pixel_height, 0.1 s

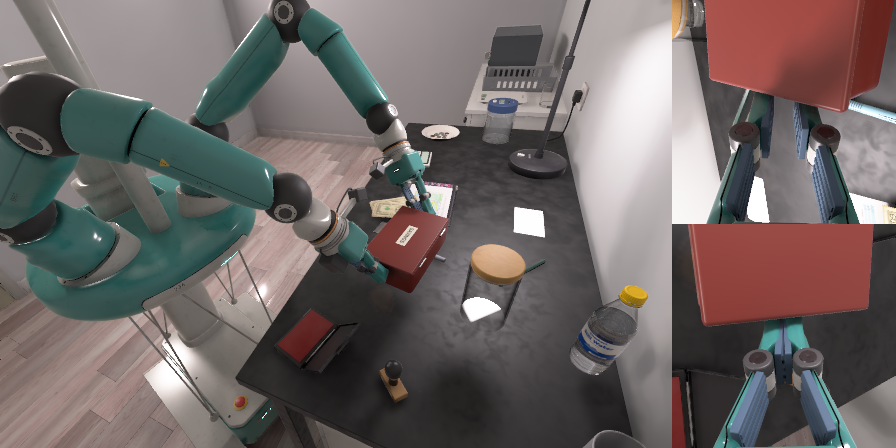R 35 432 402, 56 82 9, 73 -44 -53, 0. L 154 429 571, 32 73 -60, -62 64 45, 14. Camera 579, -6 61 79, 99 10 0

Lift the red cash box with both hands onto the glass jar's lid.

R386253193499499490501 L429199195499502500500
